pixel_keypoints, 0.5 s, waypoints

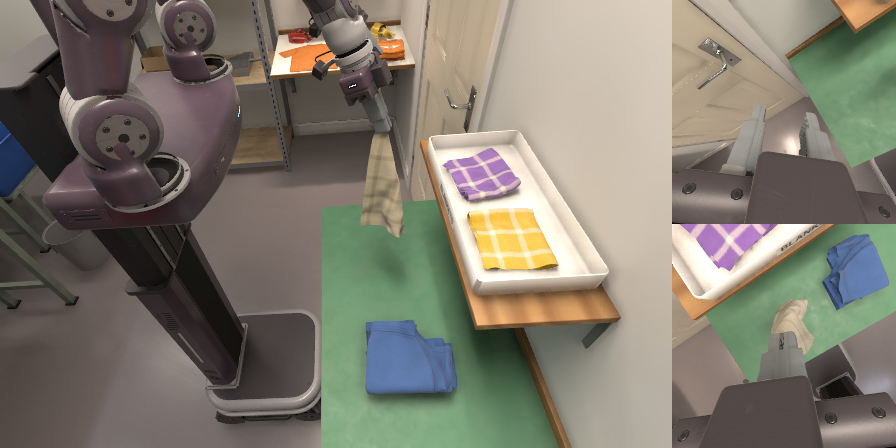R 90 -194 720, 42 70 57, -35 71 -62, 2. L 89 -410 912, 68 53 51, -52 84 -17, 36. Base. Camera 1653, -7 -68 -73

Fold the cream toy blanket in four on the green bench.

R521264500546348498544354503 L502192501 B500500500
